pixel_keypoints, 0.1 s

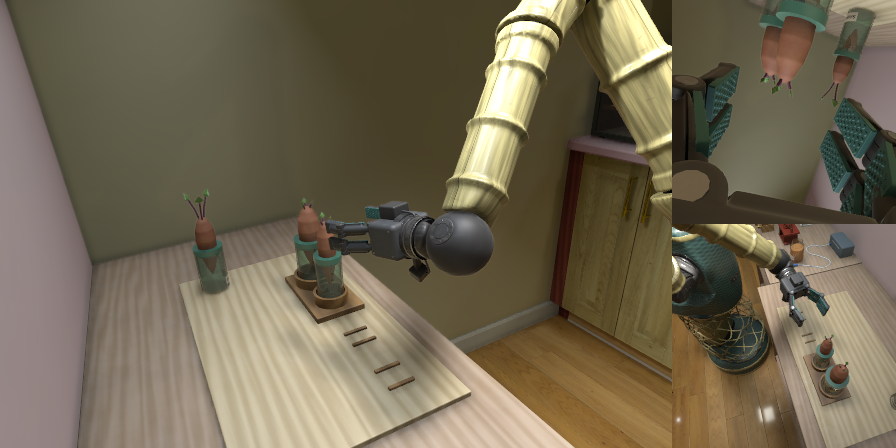R 32 6 779, -57 -8 82, -80 29 -53, 78. Camera 532, -7 -92 -39

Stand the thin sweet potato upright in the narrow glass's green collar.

R566513493540490494496515494
